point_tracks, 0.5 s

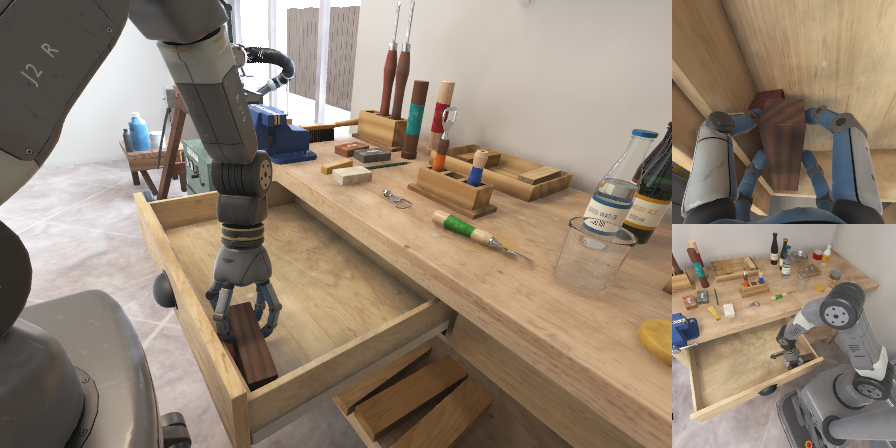R -141 152 526, -5 98 21, 94 12 -31, 59, tips 0 -36 123, 36 0 123, 0 36 123, -34 0 123. Camera 1177, 7 -88 -47
0: (242.2, 247.3, 0.502)
1: (220.8, 318.0, 0.538)
2: (265.1, 328.6, 0.514)
3: (0.000, -0.036, 0.123)
4: (0.036, 0.000, 0.123)
5: (0.000, 0.036, 0.123)
6: (-0.034, 0.000, 0.123)

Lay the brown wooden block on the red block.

0: (240.5, 228.6, 0.491)
1: (218.7, 302.0, 0.528)
2: (264.1, 312.2, 0.503)
6: (-0.036, 0.000, 0.123)
